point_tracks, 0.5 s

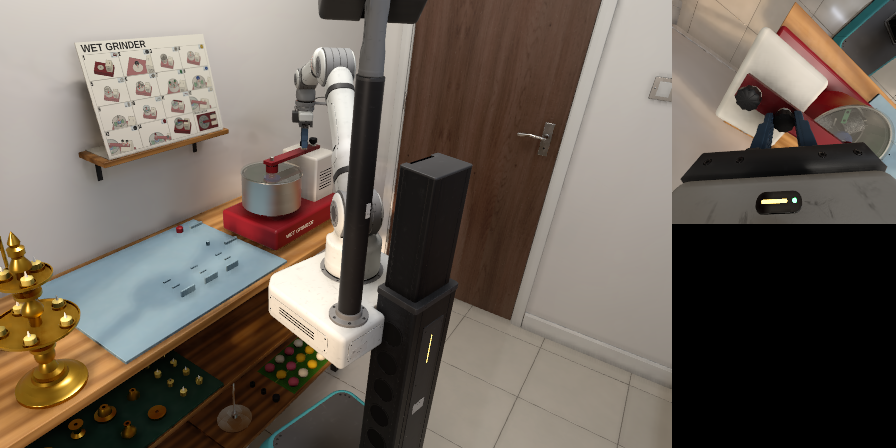R -115 -292 1743, -6 89 46, 13 46 -88, 29. Base. Camera 1611, 6 -89 -46
0: (304.2, 108.7, 1.688)
1: (302.7, 139.8, 1.765)
2: (303.6, 144.0, 1.722)
base: (0.000, 0.000, 0.000)

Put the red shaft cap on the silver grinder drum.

0: (304.4, 106.8, 1.685)
1: (302.6, 137.4, 1.768)
2: (303.8, 142.9, 1.712)
